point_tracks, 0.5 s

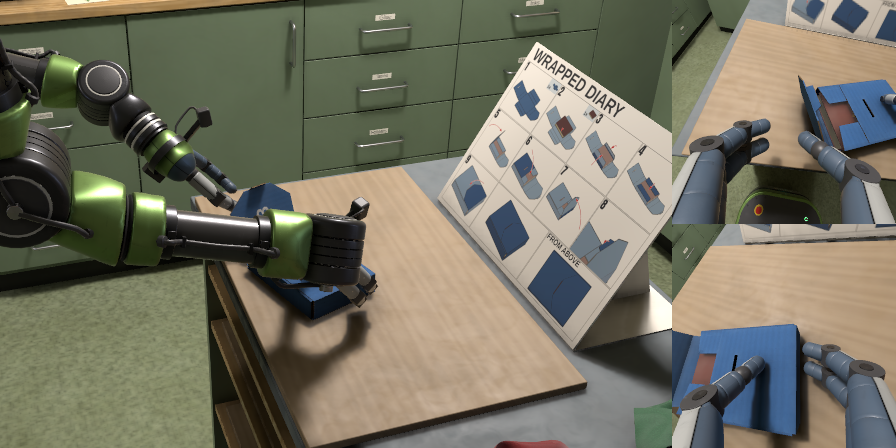R 11 72 1306, 29 37 88, 69 55 -46, 41, tips 0 -30 146, 12 29 147, -12 29 146. L -163 -39 1422, 63 52 57, 37 45 -81, 30, tips 0 24 146, 12 -23 146, -12 -23 146. Base. Camera 799, 3 -85 -52
0: (315.8, 245.2, 1.200)
1: (327.5, 262.9, 1.321)
2: (358.6, 288.8, 1.292)
3: (0.000, -0.030, 0.146)
4: (0.012, 0.029, 0.147)
5: (-0.012, 0.029, 0.146)
10: (167.3, 152.2, 1.353)
11: (231.0, 204.2, 1.402)
12: (221.7, 190.1, 1.442)
13: (0.000, 0.024, 0.146)
14: (0.012, -0.023, 0.146)
15: (-0.012, -0.023, 0.146)
base: (0.000, 0.000, 0.000)

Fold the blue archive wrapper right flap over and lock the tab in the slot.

0: (315.2, 247.3, 1.202)
1: (327.2, 266.0, 1.321)
2: (357.4, 290.8, 1.293)
3: (0.000, -0.027, 0.145)
4: (0.012, 0.028, 0.146)
5: (-0.012, 0.029, 0.147)
10: (211.9, 166.3, 1.330)
11: (278.0, 219.2, 1.367)
12: (262.2, 214.3, 1.410)
15: (-0.012, -0.022, 0.146)
